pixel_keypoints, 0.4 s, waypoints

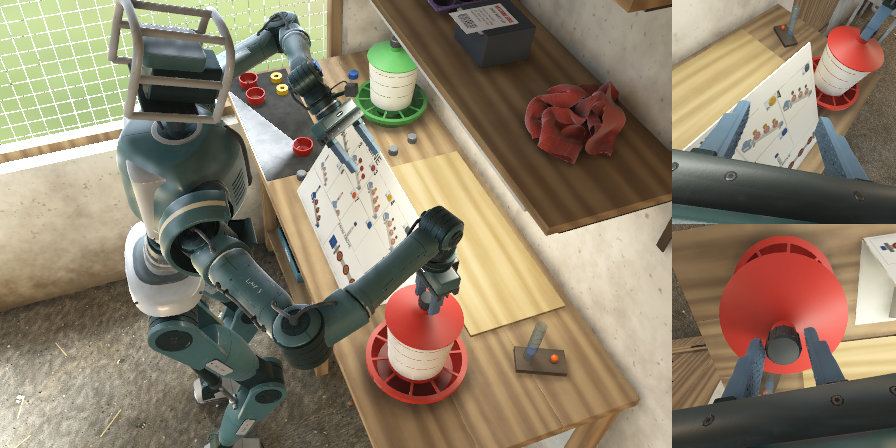R 177 146 1344, -2 67 75, -42 -68 60, 41. L 60 -144 1506, 60 79 13, -64 57 -52, 68. Base. Camera 1346, 2 -67 -75

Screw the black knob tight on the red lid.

R597553500593616509587604491 L493333500 B500500500
